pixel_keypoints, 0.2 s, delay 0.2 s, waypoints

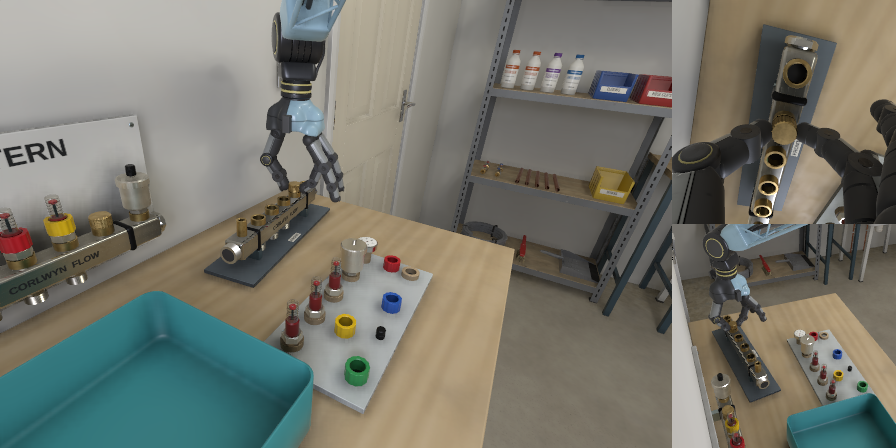R -90 -90 777, -7 89 46, 98 15 -14, 21, tips 0 -23 175, 30 95 176, 0 21 177, -30 97 176. Camera 378, 7 -89 -45

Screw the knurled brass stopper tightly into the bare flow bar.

R459353500453433506463437495i500500500m500500500r500500500
